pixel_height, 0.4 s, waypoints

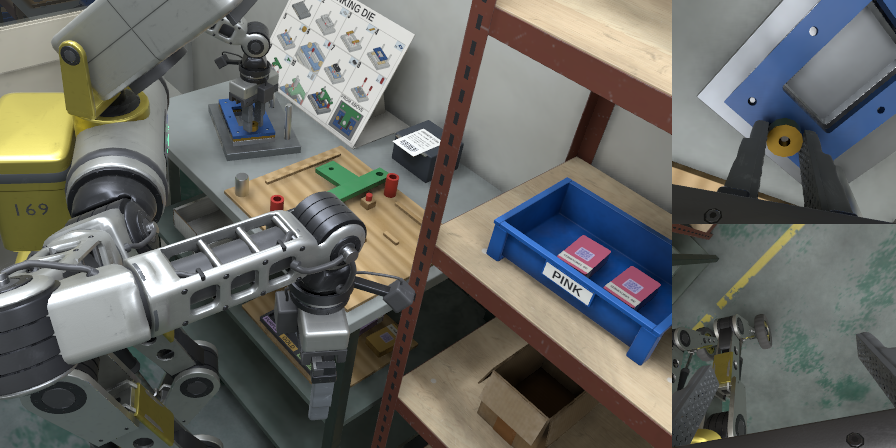R 35 669 532, 0 100 0, 16 0 -99, 110. L -103 917 1419, 0 100 0, 63 0 78, 26. Base. Camera 985, 6 65 76, 100 -10 0

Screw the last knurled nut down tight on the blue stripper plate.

R310365316 L252122068500567500474 B500500500
